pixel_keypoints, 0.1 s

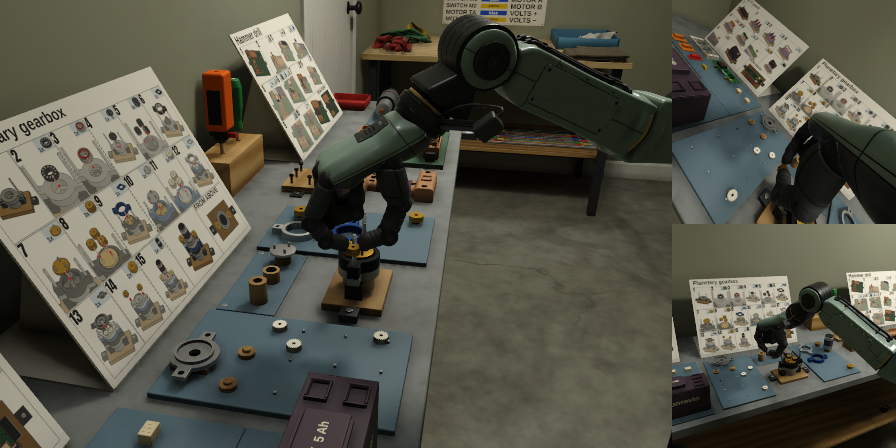R 18 31 732, -7 91 40, -99 -1 -13, 2, tips 22 41 128, 24 70 130, 8 54 76, -13 52 68. Camera 437, 0 -91 -42

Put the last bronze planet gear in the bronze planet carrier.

R528355556527497552514496552t500505498i501496498m500499501r500500500
